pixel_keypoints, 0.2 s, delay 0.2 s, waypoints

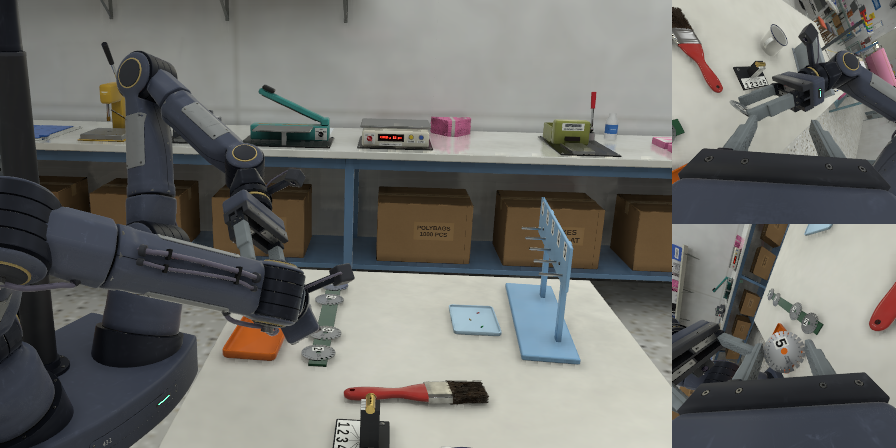R -61 129 1083, 7 19 98, 46 87 -20, 59. L -109 68 1076, 22 73 -64, -52 -47 -71, 75. Base. Camera 566, 2 -96 -28

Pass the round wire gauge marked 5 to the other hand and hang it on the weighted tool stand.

R430651411441603417452669429 L412506447397594453450613452 B500500500
